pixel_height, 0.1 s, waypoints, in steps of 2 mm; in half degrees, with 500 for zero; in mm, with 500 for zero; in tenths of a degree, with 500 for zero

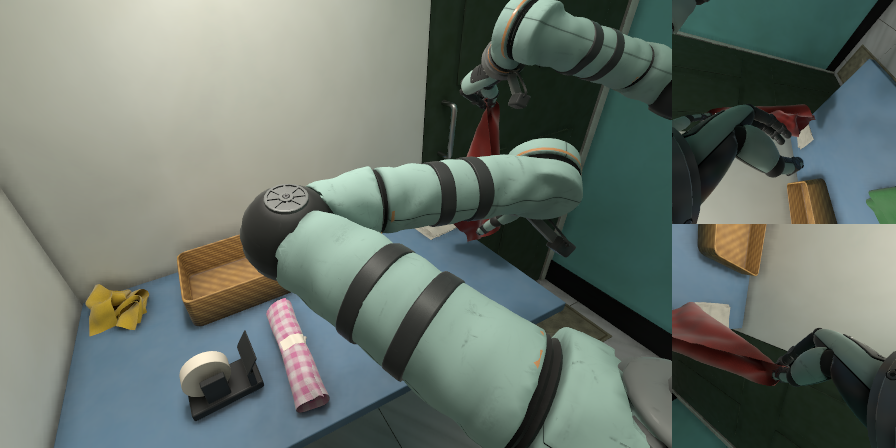R 276 211 691, 56 66 50, -75 14 65, 0, tips 12 37 104, 17 43 106, 3 37 104. L 227 349 492, -33 86 38, -64 9 -76, 30, tips 12 -18 104, 18 -61 106, 3 -61 105. Base. Camera 1370, -5 56 83, 100 8 0

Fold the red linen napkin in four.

R488103580t503521490i499483492m501494497 L487222511500500500501t500500500i500500500m500500500 B500499500
